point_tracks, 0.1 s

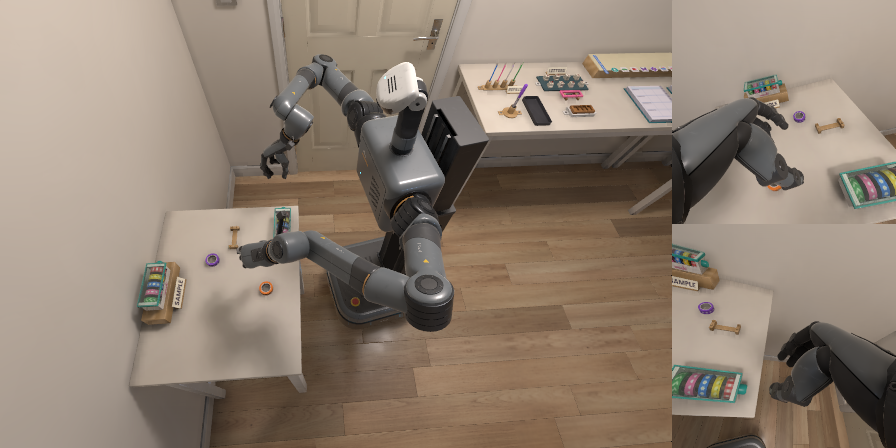R -206 -173 1198, 5 78 63, -96 -14 24, 37, tips 16 20 123, 26 74 125, 6 73 124, -13 40 67. L -233 83 1027, -7 11 99, 97 -20 9, 46, tips 17 -4 124, 27 -89 125, 6 -44 75, -13 -40 66. Base. Camera 1105, 3 -51 -86
0: (270.0, 141.4, 1.123)
1: (283.4, 174.1, 1.191)
2: (268.3, 172.4, 1.205)
3: (0.016, 0.020, 0.123)
4: (0.026, 0.074, 0.125)
5: (0.006, 0.073, 0.124)
6: (-0.013, 0.040, 0.067)
10: (249.8, 249.6, 0.908)
11: (267.9, 248.6, 1.030)
12: (246.0, 253.2, 1.024)
13: (0.017, -0.004, 0.124)
14: (0.027, -0.089, 0.125)
15: (0.006, -0.044, 0.075)
16: (-0.013, -0.040, 0.066)
base: (0.000, 0.000, 0.000)

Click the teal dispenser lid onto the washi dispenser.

done
